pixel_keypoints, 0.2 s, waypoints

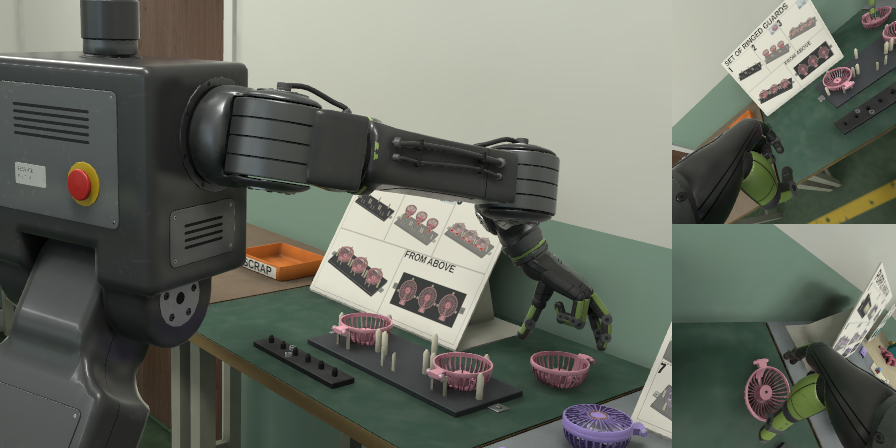R 348 173 1445, -3 98 21, 97 8 -22, 96, tips 15 -12 123, 23 106 124, 6 106 125, -10 40 66, -21 39 60. L -247 19 1590, -3 98 21, -80 10 -60, 11, tips 18 -28 107, 18 -66 108, 6 -43 74, -10 -40 66, -21 -39 60. Base. Camera 555, 3 -97 -22

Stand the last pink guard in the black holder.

R728578506684684506761696506t500500500i500500500m500500500r500500500l500500499 L355411500346517499365514501t500500500i500500500m500500500r500500499l500500500 B500500500
